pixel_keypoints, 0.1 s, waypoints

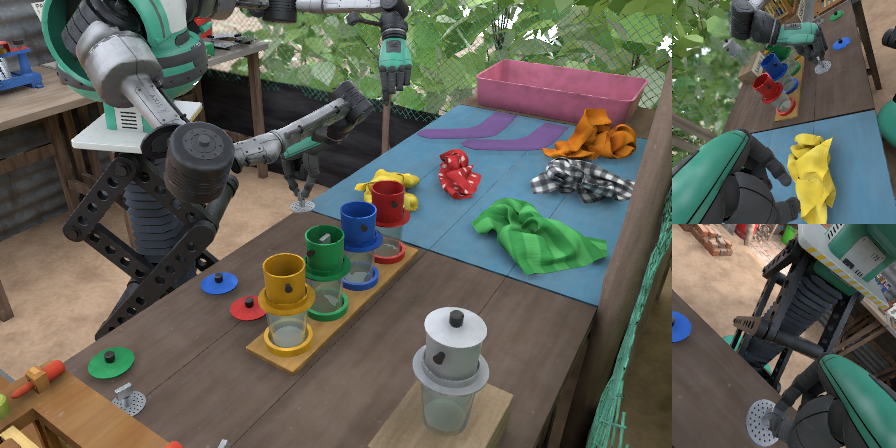R -71 -68 1155, 1 86 50, -91 -20 36, 0, tips 15 38 124, 16 56 125, 6 44 69, -10 40 60, -21 39 55. L 122 -307 1370, 1 86 50, 6 -50 86, 5, tips 15 -32 124, 15 -61 125, 6 -44 74, -10 -40 66, -21 -39 60. Base. Camera 649, -1 -86 -51

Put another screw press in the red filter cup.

R482345472488432473480429473t501511496i502488496m500500497r500501497l500501498 L551236500549308502549314498t500500500i500499500m500500500r500500500l500500500 B500500500
